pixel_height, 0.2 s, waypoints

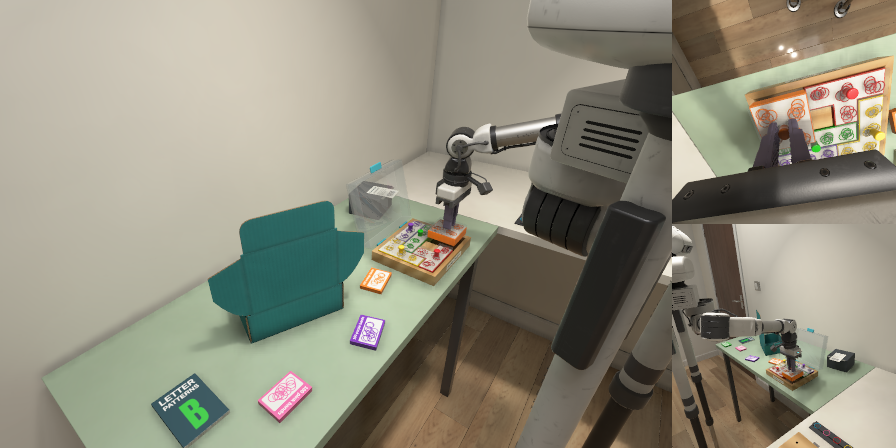R 297 512 881, 0 100 1, -65 0 -76, 15. Base. Camera 599, -1 50 87, 100 2 0

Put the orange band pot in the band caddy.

R448223083500501499485 B500500500
